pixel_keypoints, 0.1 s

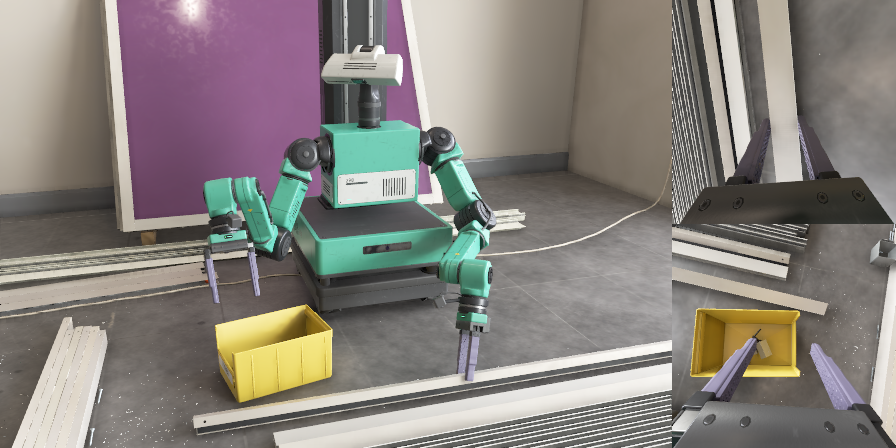R -221 156 1357, 18 98 -11, -93 13 -35, 80. L 292 339 1383, -15 98 -14, -21 11 97, 38. Camera 791, -2 -95 -31

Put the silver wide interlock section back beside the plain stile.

R391524500422598500378609500 L633635498625713485629715511
